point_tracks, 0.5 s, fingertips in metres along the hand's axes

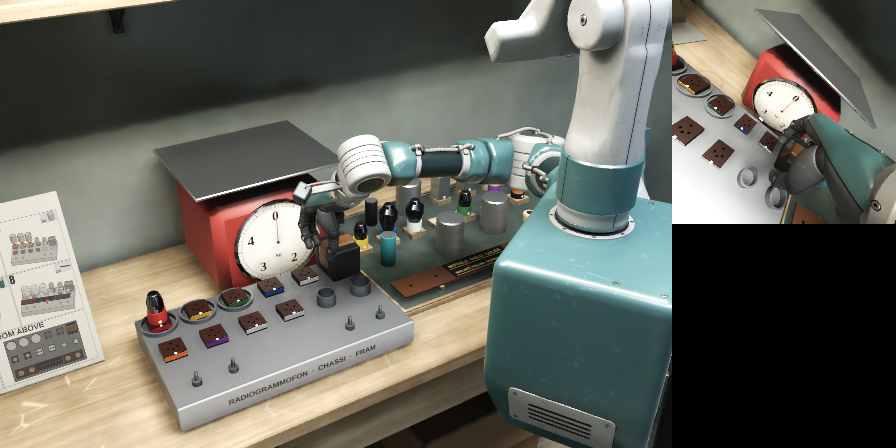R -25 42 1218, 2 87 49, -56 -40 73, 42, tips 15 19 124, 23 75 125, 6 75 125, -10 40 66, -22 39 60. Base. Camera 779, -3 -87 -49
0: (318.9, 185.7, 1.159)
1: (330.5, 254.3, 1.196)
2: (311.5, 239.4, 1.240)
3 thumb: (0.015, 0.019, 0.124)
4 index: (0.023, 0.075, 0.125)
5 middle: (0.006, 0.075, 0.125)
6 ring: (-0.010, 0.040, 0.066)
7 little: (-0.022, 0.039, 0.060)
base: (0.000, 0.000, 0.000)

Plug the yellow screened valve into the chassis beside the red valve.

0: (384.1, 168.9, 1.215)
1: (393.3, 235.1, 1.250)
2: (373.8, 221.5, 1.296)
5 middle: (0.006, 0.076, 0.125)
7 little: (-0.021, 0.039, 0.060)
